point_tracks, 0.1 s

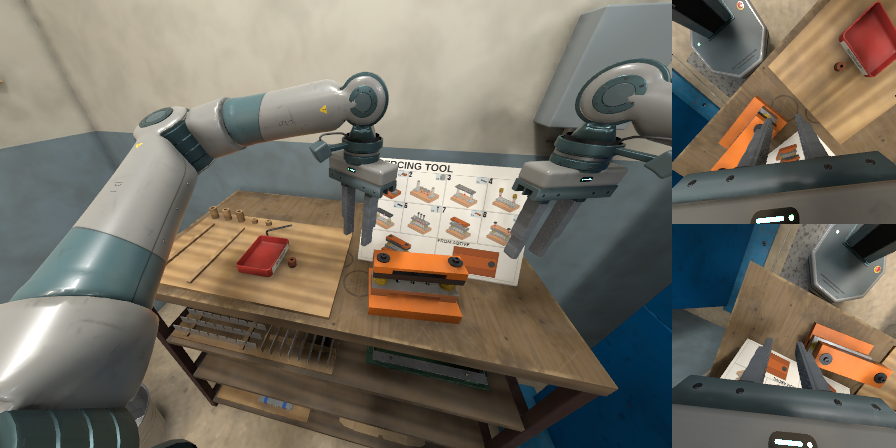R 362 48 429, 1 83 55, -100 6 -8, 42. L 47 21 492, 1 83 56, -67 -41 62, 42. Base. Head 22 33. Camera 463, 0 -83 -55
0: (558.3, 191.0, 0.363)
1: (539.3, 247.2, 0.431)
2: (509.2, 249.4, 0.426)
10: (359.1, 181.7, 0.424)
11: (346.4, 226.6, 0.511)
12: (367.0, 239.0, 0.472)
base: (0.000, 0.000, 0.000)
head: (0.375, 0.583)

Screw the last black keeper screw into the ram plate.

0: (507.0, 187.2, 0.378)
1: (494.5, 240.8, 0.450)
2: (468.1, 245.4, 0.438)
10: (320.8, 173.3, 0.446)
11: (311.4, 220.3, 0.524)
12: (335.2, 226.7, 0.501)
head: (0.373, 0.584)
